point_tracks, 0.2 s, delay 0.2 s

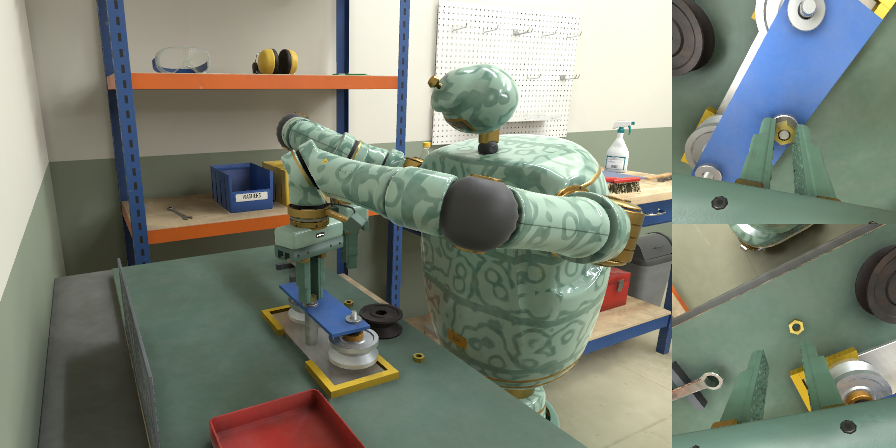R 26 72 1011, 2 97 26, 27 25 -93, 29. L -42 116 834, 0 97 26, -70 19 -69, 16. Base. Camera 446, 0 -97 -26
0: (347.4, 200.5, 0.980)
1: (344.5, 254.7, 1.034)
2: (351.5, 262.2, 0.988)
10: (308.6, 223.0, 0.803)
11: (301.6, 295.4, 0.821)
12: (317.5, 289.3, 0.847)
base: (0.000, 0.000, 0.000)

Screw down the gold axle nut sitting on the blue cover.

0: (347.7, 200.5, 0.980)
1: (344.8, 254.7, 1.034)
2: (351.8, 262.2, 0.988)
10: (309.0, 223.4, 0.803)
11: (304.3, 292.2, 0.836)
12: (315.9, 293.1, 0.832)
